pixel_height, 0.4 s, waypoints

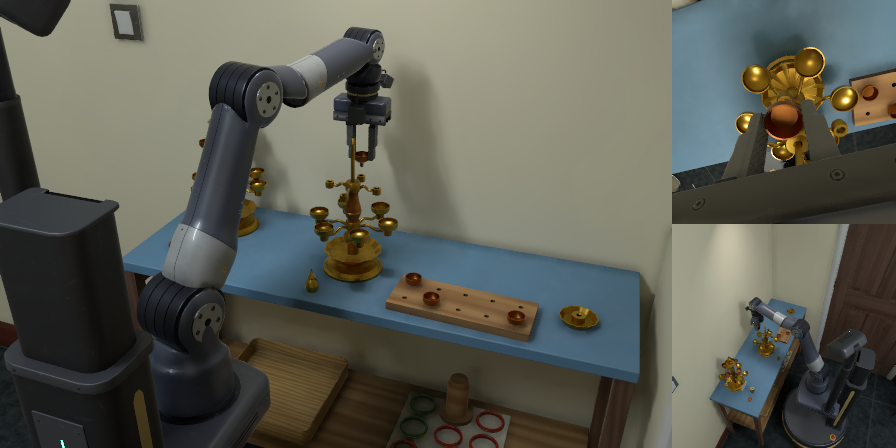R 49 526 1344, 0 100 0, 93 0 -36, 32. Base. Camera 774, -1 46 89, 100 1 0

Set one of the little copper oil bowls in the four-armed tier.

R360162227500500500468 B500499500
